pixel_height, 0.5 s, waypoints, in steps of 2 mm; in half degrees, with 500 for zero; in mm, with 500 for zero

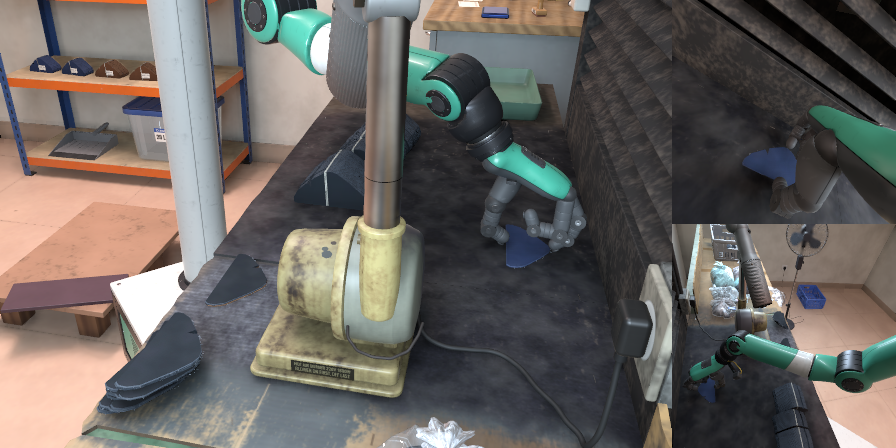R 287 479 814, 1 100 0, 96 -1 -28, 35, tips 23 19 140, 23 96 142, 9 54 92. Camera 1236, 0 48 88, 100 0 0

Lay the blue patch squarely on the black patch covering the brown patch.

R527247375499499499482t500505497i501496497m500500498
